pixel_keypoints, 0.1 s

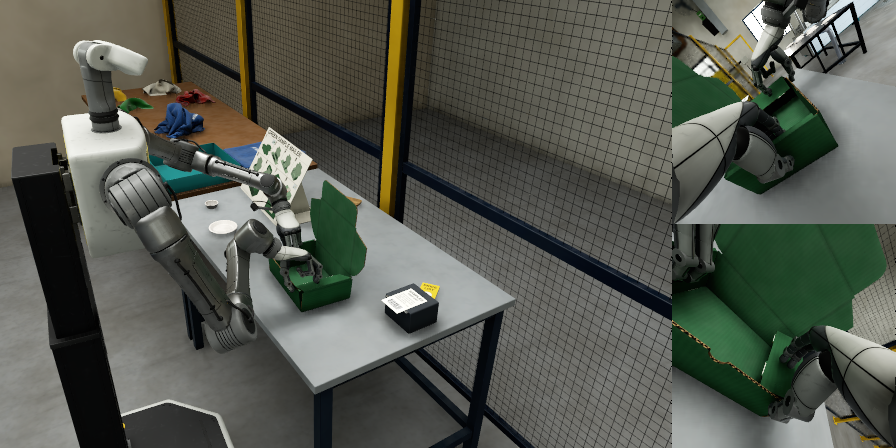R -100 181 1726, 24 92 31, 90 -33 28, 63, tips 12 10 134, 25 91 135, 7 89 135, -11 43 71. L -160 101 1935, 10 95 31, -46 -23 86, 11, tips 17 -42 132, 24 -69 134, 7 -68 136, -11 -46 66. Base. Camera 1063, 2 -88 -48

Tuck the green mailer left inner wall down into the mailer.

R457536501453597500481582501t500502500i500500500m500504502r500500500 L449492500451540497454542502t502478491i499508498m499519491r500499497 B500500500
